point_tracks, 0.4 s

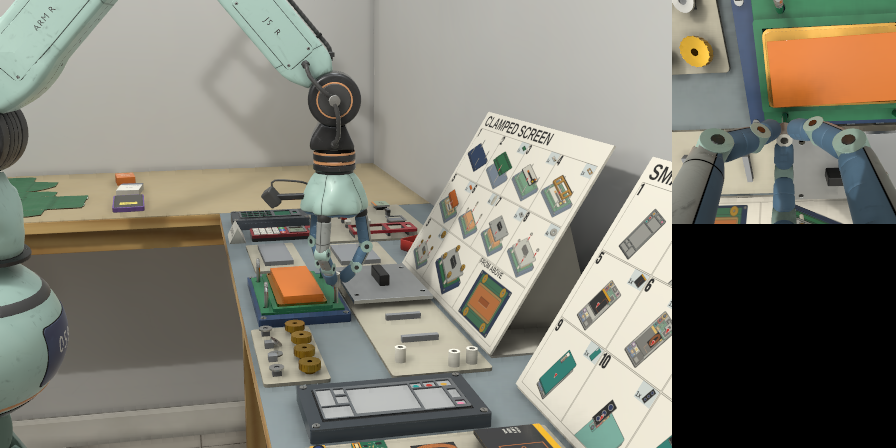R -2 71 1187, 0 97 23, 37 -22 90, 10, tips 0 -12 146, 11 6 146, -12 7 146. Base. Camera 410, -1 -97 -24
0: (333.4, 190.5, 1.159)
1: (329.8, 274.6, 1.174)
2: (337.4, 269.1, 1.200)
3: (0.000, -0.012, 0.146)
4: (0.011, 0.006, 0.146)
5: (-0.012, 0.007, 0.146)
base: (0.000, 0.000, 0.000)

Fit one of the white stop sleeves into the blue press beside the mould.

0: (334.0, 207.0, 1.165)
1: (331.7, 289.5, 1.184)
2: (336.8, 285.5, 1.202)
3: (0.000, -0.011, 0.146)
4: (0.010, 0.006, 0.146)
5: (-0.011, 0.006, 0.146)
